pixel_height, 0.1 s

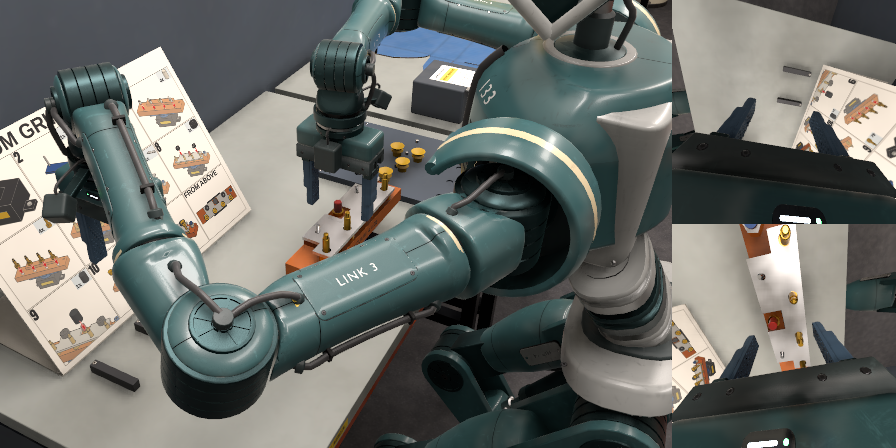R 5 586 835, 0 100 0, 88 0 -47, 77. L -242 528 631, -2 100 -1, -87 -1 48, 76. Base. Camera 699, 0 60 80, 100 0 0

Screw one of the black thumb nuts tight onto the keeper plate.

R343178133500486500500 L124261171 B500500500
